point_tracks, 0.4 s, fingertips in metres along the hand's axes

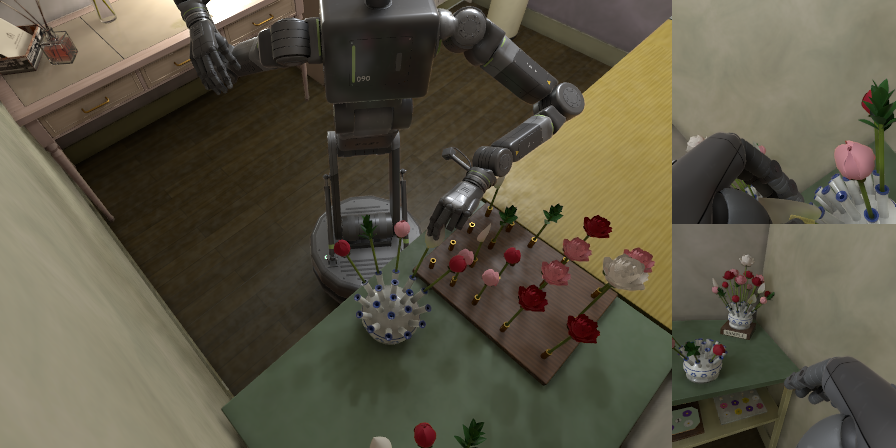R -260 -372 1067, 49 66 57, -4 67 -74, 96, tips 15 -12 123, 21 106 124, 4 106 125, -13 107 122, -28 104 102. L 237 21 1014, -36 86 35, 55 -10 83, 5, tips 16 -33 124, 24 -52 125, 7 -53 126, -10 -43 56, -22 -41 51. Base. Camera 1092, -3 -55 -83
0: (198.8, 30.2, 0.998)
1: (235.8, 65.1, 1.110)
2: (225.6, 84.2, 1.024)
3 thumb: (0.015, -0.012, 0.123)
4 index: (0.021, 0.106, 0.124)
5 middle: (0.004, 0.106, 0.125)
6 ring: (-0.013, 0.107, 0.122)
7 little: (-0.028, 0.104, 0.102)
10: (458.1, 186.6, 0.972)
11: (436.5, 231.1, 1.024)
12: (432.9, 232.4, 1.004)
13 thumb: (0.016, -0.033, 0.124)
14 index: (0.024, -0.052, 0.125)
15 middle: (0.007, -0.053, 0.126)
16 ring: (-0.010, -0.043, 0.056)
17 little: (-0.022, -0.041, 0.051)
base: (0.000, 0.000, 0.000)

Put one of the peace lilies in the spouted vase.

0: (198.6, 30.2, 0.999)
1: (235.7, 65.1, 1.110)
2: (225.4, 84.2, 1.024)
10: (461.4, 179.8, 0.967)
11: (440.1, 224.7, 1.022)
12: (435.3, 226.2, 0.995)
13 thumb: (0.016, -0.029, 0.124)
14 index: (0.024, -0.055, 0.126)
15 middle: (0.007, -0.058, 0.126)
